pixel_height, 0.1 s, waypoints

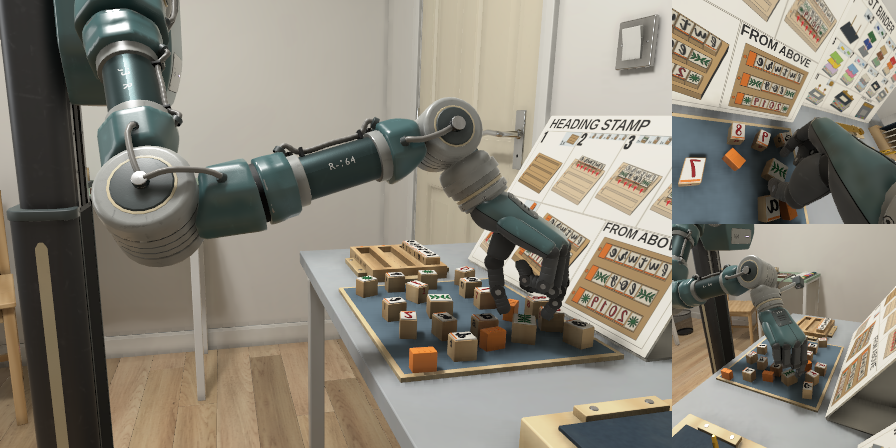R 224 216 587, 0 100 2, 95 0 -32, 20, tips 15 23 124, 15 71 126, 6 44 74, -10 41 66, -21 39 60. Base. Camera 263, 0 20 98, 100 0 0

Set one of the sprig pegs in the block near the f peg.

R524314034500499501501t500500500i500500500m500499499r500500500l500501500 B500500500
